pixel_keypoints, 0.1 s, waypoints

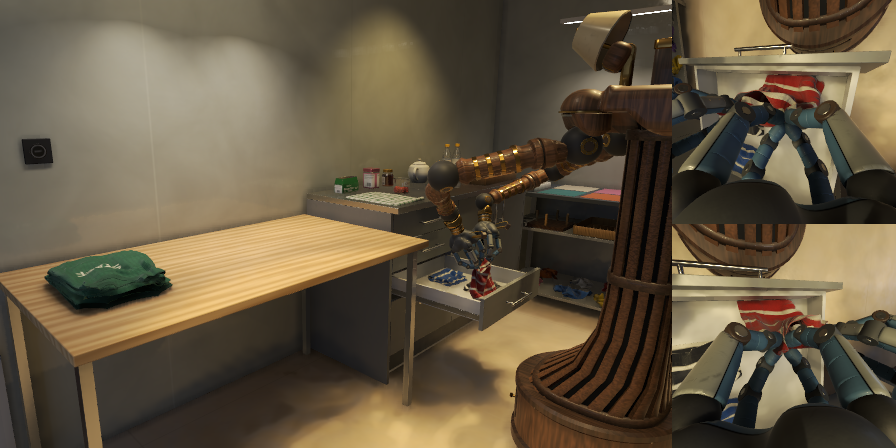R 684 164 2163, -6 95 -29, -100 -7 -2, 8, tips 0 -15 173, 13 -2 173, 0 12 172, -12 -3 171. L 618 181 2098, 49 83 27, 4 29 -96, 3, tips 0 13 174, 11 1 172, -3 -10 172, -11 1 172. Base. Camera 1319, 0 -98 -22

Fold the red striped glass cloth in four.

R644517505647554505644554505t500520486i470501478m500471478r527503480 L623529505635562508635560502t500479485i472500477m503527478r530499476 B500500500
